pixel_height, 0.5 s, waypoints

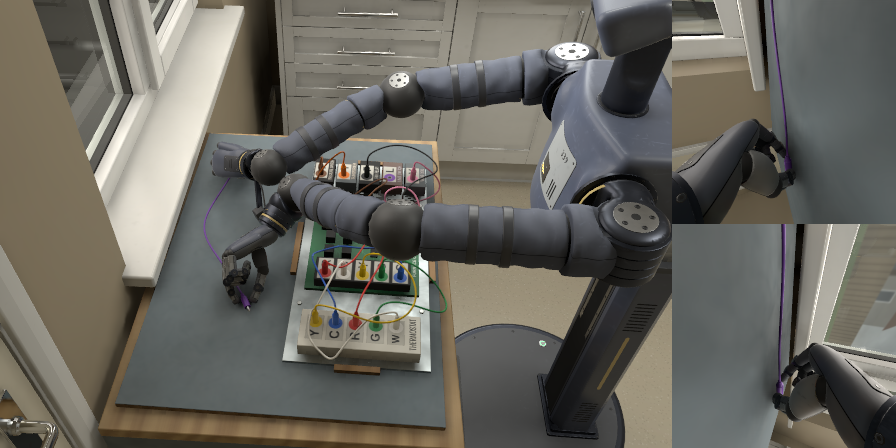R -229 955 1131, 3 58 81, -100 -1 5, 8, tips 14 31 124, 15 65 125, 6 43 74, -10 40 66, -21 39 60. L -167 955 746, 5 59 -81, 100 1 7, 8, tips 14 -31 124, 15 -64 125, 6 -43 74, -10 -40 66, -22 -39 60. Base. Camera 977, 0 71 70, 100 -1 0

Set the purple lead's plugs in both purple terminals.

R234169009499500499492t501505500i501492500m500501500r500500501l501500500 L244299011501500498492t501493501i501508501m500500500r500499500l500500500 B500500500
